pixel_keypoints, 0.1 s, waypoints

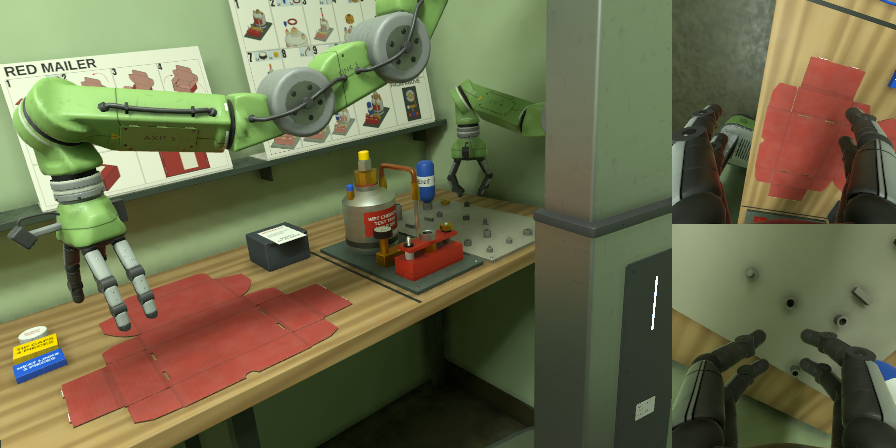R 373 -93 1383, 12 95 30, -94 1 34, 36, tips 19 -26 147, 18 26 146, -18 25 146, -18 -26 147. L -309 107 688, 12 94 31, -73 -13 67, 126, tips 18 74 147, 18 -74 147, -18 -74 147, -18 74 147. Base. Camera 458, -12 -94 -31

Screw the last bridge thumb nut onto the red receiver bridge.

R627383528640445526617446530t500500500i500500500m500500500r500501500 L252492500255597500300633500 B501500500
